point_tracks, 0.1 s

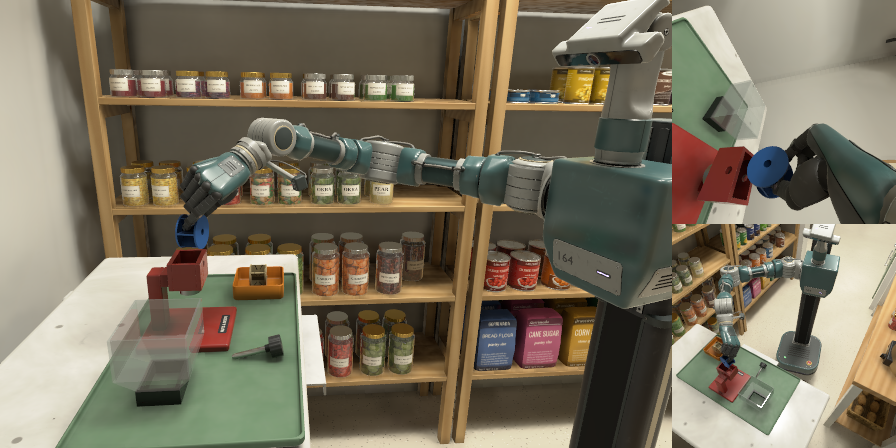R -255 -3 817, -67 73 17, -13 11 -99, 5, tips 16 31 123, 17 58 125, 7 45 63, -10 43 56, -22 41 51. Base. Camera 470, 2 -95 -30
0: (233.2, 170.5, 0.797)
1: (193.2, 220.5, 0.830)
2: (187.0, 222.1, 0.805)
3: (0.016, 0.031, 0.123)
4: (0.017, 0.058, 0.125)
5: (0.007, 0.045, 0.063)
6: (-0.010, 0.043, 0.056)
7: (-0.022, 0.041, 0.051)
base: (0.000, 0.000, 0.000)

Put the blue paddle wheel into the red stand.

0: (228.4, 173.9, 0.797)
1: (185.8, 222.7, 0.825)
2: (182.7, 225.5, 0.806)
3: (0.018, 0.050, 0.117)
4: (0.019, 0.040, 0.118)
7: (-0.021, 0.041, 0.052)
